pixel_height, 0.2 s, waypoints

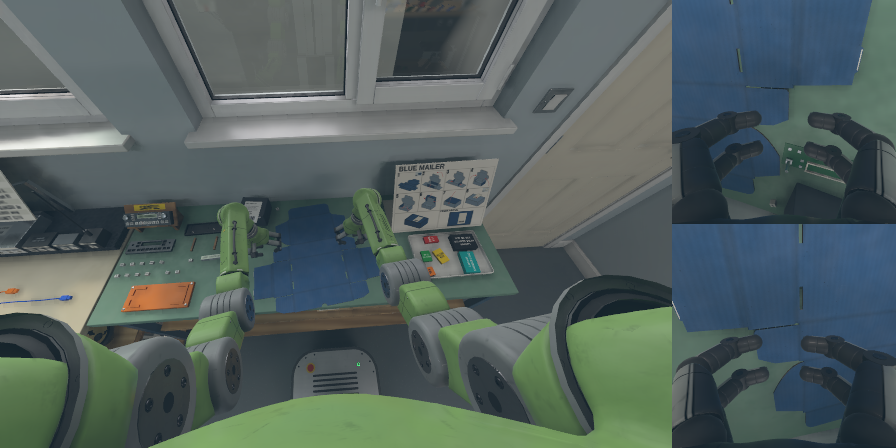R 54 815 466, -20 98 -4, -97 -20 -15, 38, tips 18 -30 135, 18 24 128, -18 24 129, -18 -25 129. L -268 811 421, 20 98 4, -96 21 -17, 45, tips 18 31 131, 18 -30 131, -18 -30 131, -18 30 131. Base. Camera 863, 0 83 56, 100 0 0

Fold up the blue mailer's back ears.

R351239036500496504508t500499496i500506502m500506502r500494502 L275252037500498497501t500500500i500500500m500501499r500499500 B500500500
